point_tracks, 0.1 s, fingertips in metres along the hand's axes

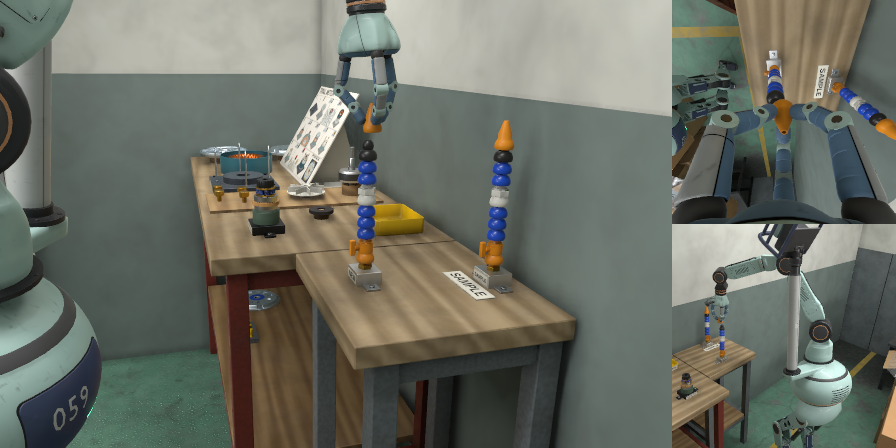R 58 -170 894, 8 96 26, 96 0 -28, 17, tips 0 -17 145, 14 8 146, -14 8 146. Base. Camera 1162, 1 -96 -28
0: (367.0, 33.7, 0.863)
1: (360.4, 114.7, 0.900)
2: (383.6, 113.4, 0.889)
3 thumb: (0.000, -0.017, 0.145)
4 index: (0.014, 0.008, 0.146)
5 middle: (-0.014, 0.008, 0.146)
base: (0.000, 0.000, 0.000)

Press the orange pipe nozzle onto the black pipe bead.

0: (363.1, 34.8, 0.857)
1: (360.8, 116.2, 0.891)
2: (374.9, 115.4, 0.885)
3 thumb: (0.000, -0.009, 0.141)
4 index: (0.003, 0.001, 0.140)
5 middle: (-0.002, 0.001, 0.139)
